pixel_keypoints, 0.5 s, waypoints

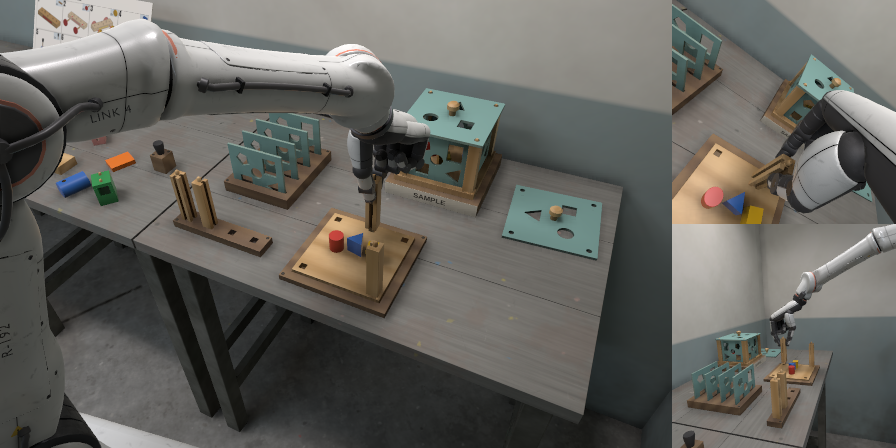R 68 -66 920, 1 74 67, 45 -60 66, 4, tips 21 47 176, 23 83 178, 9 62 97, -14 57 87, -27 51 84. Base. Camera 711, -3 -74 -67

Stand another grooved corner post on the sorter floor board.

R576368506569459507573451503t504535486i506466484m500500500r500500500l501500501 B500500500
